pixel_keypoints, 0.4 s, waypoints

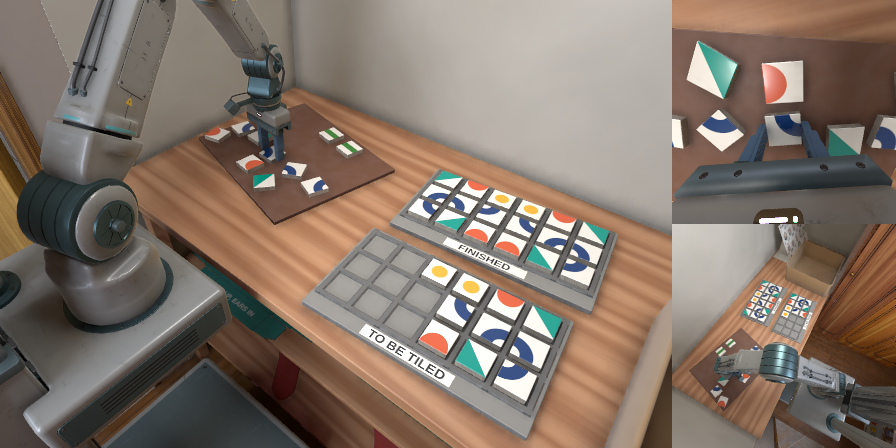R -156 -179 1104, 1 75 66, -69 -48 55, 47. Base. Camera 1456, 0 -74 -67

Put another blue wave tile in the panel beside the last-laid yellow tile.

R432309476443386480430372476 B500500500
